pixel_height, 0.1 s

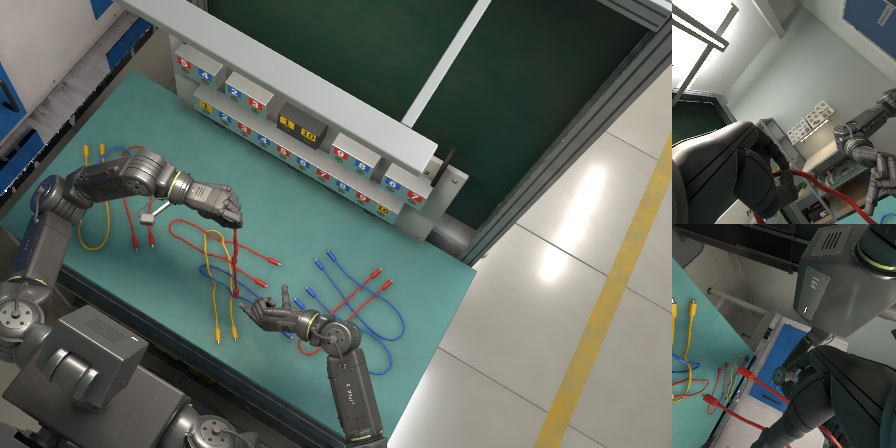R 33 1454 409, -38 41 83, -91 0 -42, 60, tips 13 -11 103, 13 88 104, 5 37 62, -9 33 56, -18 33 51. L -24 1295 504, 68 68 -28, -65 73 21, 0, tips 15 -31 91, 16 -44 93, 5 -38 53, -9 -36 47, -18 -35 43. Base. Camera 1710, 12 92 37, 99 -13 0

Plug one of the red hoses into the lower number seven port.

R262297256500500500499t500500500i500501500m500500500r500500500l500500501 L237226414t502484490i504516487m500500500r500500500l500500500 B500500500
